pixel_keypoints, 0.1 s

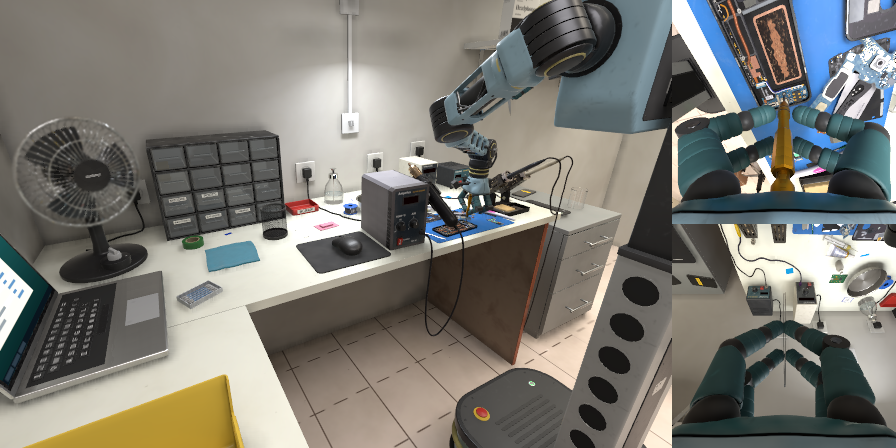R 584 -436 1130, -25 57 79, -89 19 -42, 0, tips 19 -7 130, 19 6 130, -19 9 130, -19 -7 131. L 461 -31 1155, 2 92 38, -20 -37 91, 13, tips 19 15 109, 19 -15 109, -19 -14 109, -19 15 109. Base. Camera 1214, -2 -92 -39

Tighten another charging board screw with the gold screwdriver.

R700251500t500502499i500497499m500496498r500504498 L636433511628482503635485517t500500500i500500500m500500500r500499499 B500500500
